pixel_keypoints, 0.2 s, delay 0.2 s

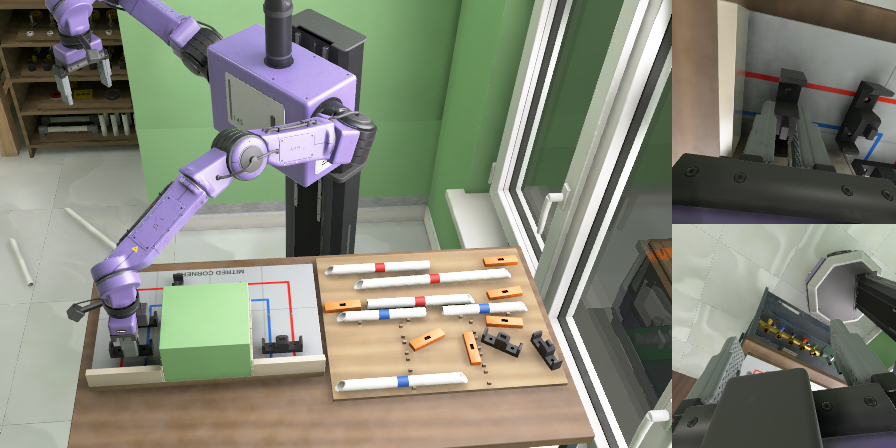R -573 -310 1763, -4 72 69, 67 -49 56, 94. L -420 249 1573, -5 72 69, -11 -69 71, 21. Base. Camera 1349, 4 -72 -69

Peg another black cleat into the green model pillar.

R242229500 L288630509298679503297691513 B500500500
